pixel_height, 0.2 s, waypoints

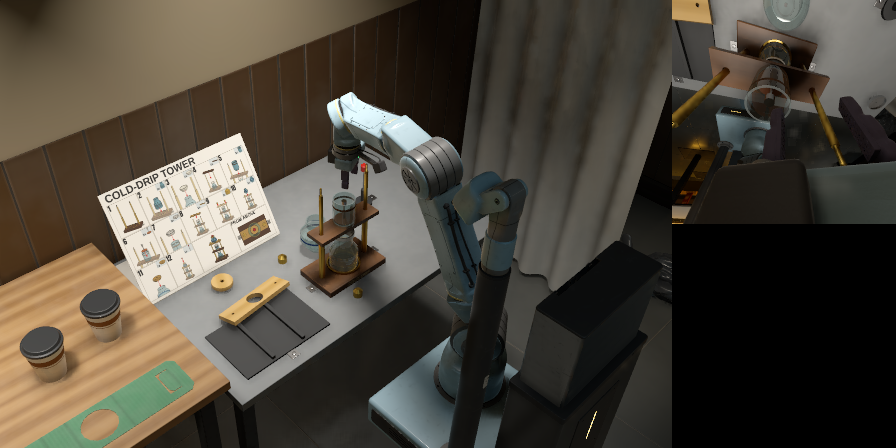R 24 1018 1411, -1 100 3, 35 -2 93, 55. Base. Camera 1285, 0 63 78, 100 0 0

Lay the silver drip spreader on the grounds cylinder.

R362158281507520505517 B500499500
